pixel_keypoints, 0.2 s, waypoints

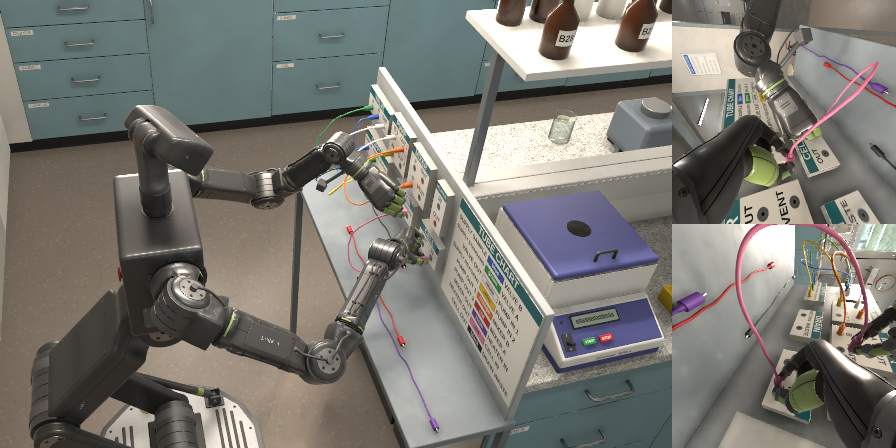R 220 85 1843, 73 37 58, -24 -65 72, 2, tips 15 34 124, 16 57 125, 7 45 63, -10 43 56, -22 42 51. L 162 -35 1812, 69 37 62, -29 -64 71, 1, tips 15 -35 125, 16 -58 125, 7 -45 63, -10 -42 56, -22 -42 51. Base. Camera 1373, 7 -75 -66

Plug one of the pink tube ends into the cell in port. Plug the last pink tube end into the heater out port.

R554524499586550502584545499t502512496i501489496m500499500r500500500l500500500 L531449500561475498563481501t502486496i502513495m500500500r500500500l501501501 B500500500
